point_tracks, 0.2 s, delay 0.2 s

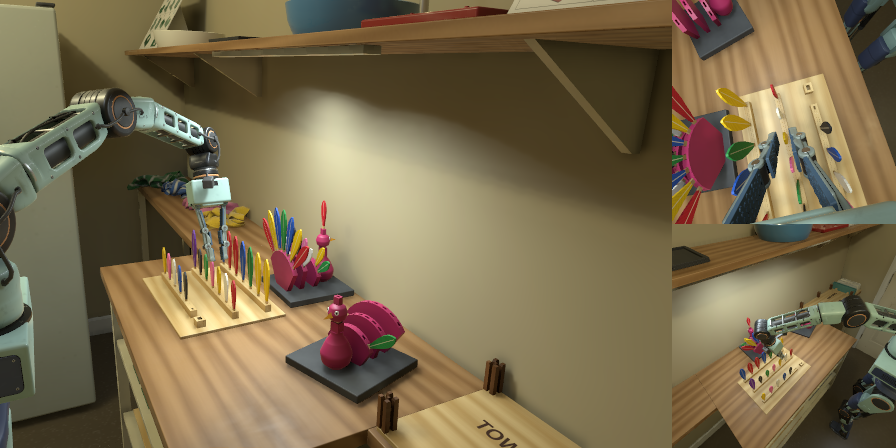R -298 71 1338, 15 99 -2, -86 12 -50, 20. Base. Camera 1436, 3 -96 -27
0: (209.1, 203.9, 1.341)
1: (223.7, 250.2, 1.348)
2: (208.2, 252.5, 1.328)
base: (0.000, 0.000, 0.000)

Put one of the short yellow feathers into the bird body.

0: (210.1, 207.7, 1.344)
1: (224.6, 253.8, 1.352)
2: (209.1, 256.2, 1.332)
